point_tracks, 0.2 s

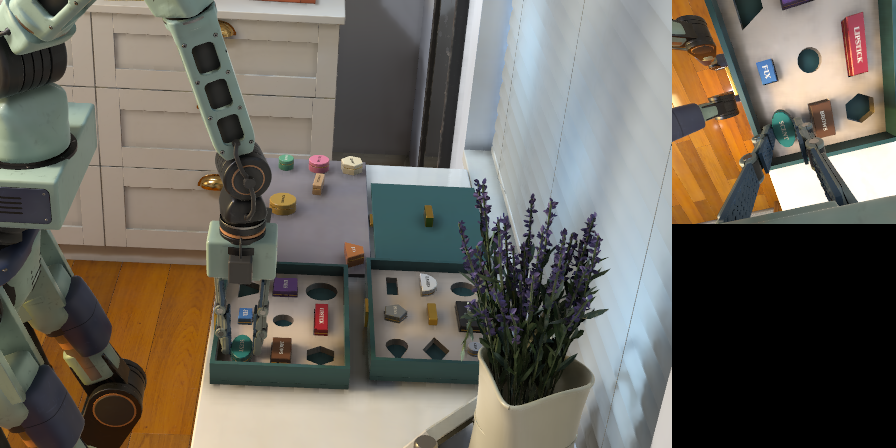R -137 167 1615, -5 86 51, 100 4 3, 31. Base. Camera 1015, 5 -86 -51
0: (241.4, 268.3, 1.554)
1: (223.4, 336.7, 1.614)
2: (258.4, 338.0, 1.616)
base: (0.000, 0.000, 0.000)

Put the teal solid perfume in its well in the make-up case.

0: (241.4, 268.3, 1.554)
1: (218.3, 336.3, 1.614)
2: (263.5, 338.3, 1.616)
